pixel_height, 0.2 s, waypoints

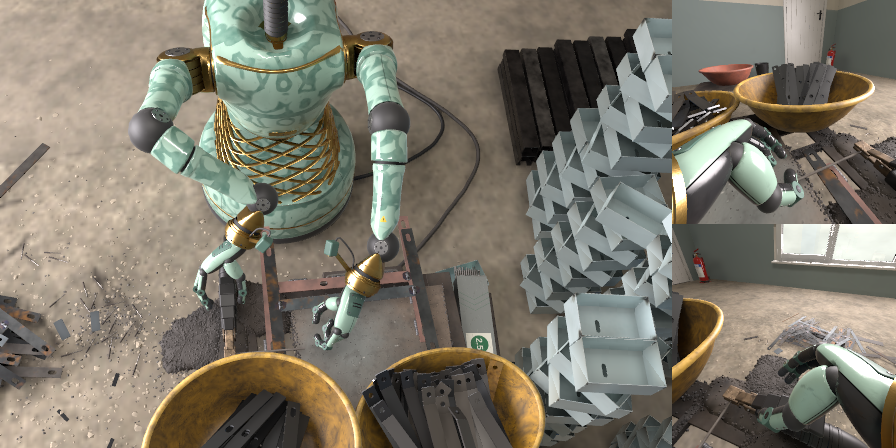R -134 1103 449, 17 76 -63, -98 12 -12, 44, tips 13 11 104, 18 68 105, 4 67 105. L 28 1121 402, -66 74 -8, -12 0 99, 9, tips 14 -24 90, 15 -54 92, 5 -37 62. Camera 1184, 5 87 48, 100 -6 0

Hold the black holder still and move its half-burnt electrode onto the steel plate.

R224299080500500500501t500500499i500500500m500500500 L313330062500500500499t500500500i500500500m500500500
